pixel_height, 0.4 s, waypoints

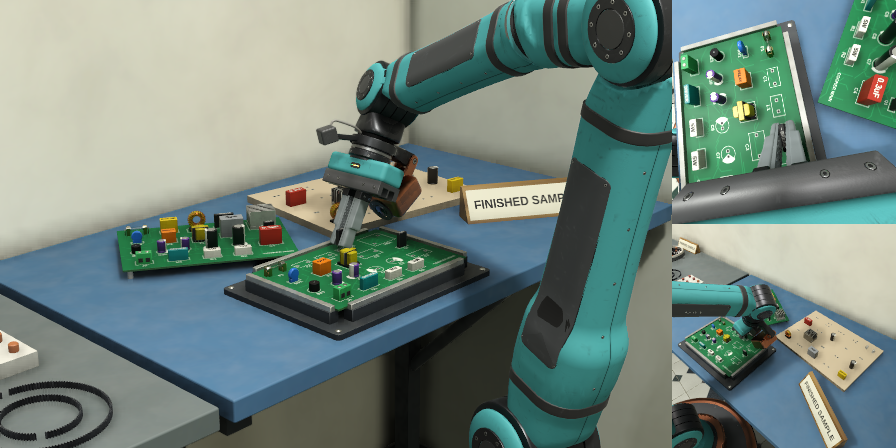R 3 556 1546, -33 88 -35, -72 1 70, 7. Base. Camera 601, 0 33 95, 100 1 0

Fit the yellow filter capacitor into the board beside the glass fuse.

R342230056500500500513 B499500500
